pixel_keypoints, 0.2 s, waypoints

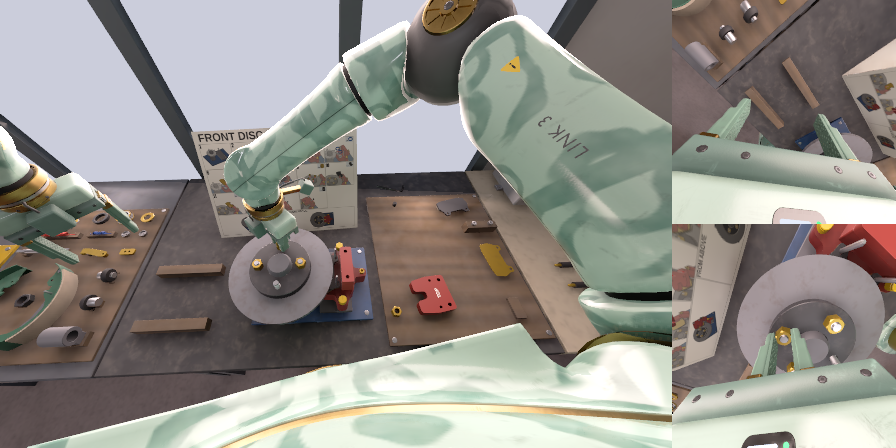R -129 41 519, 0 59 81, 72 56 -41, 20. L -438 31 418, 0 59 81, 72 -56 41, 89. Base. Head -12 54. Camera 577, 0 -59 -81

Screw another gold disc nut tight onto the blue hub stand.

R431476499437516505452537493 L196457499 B500500500
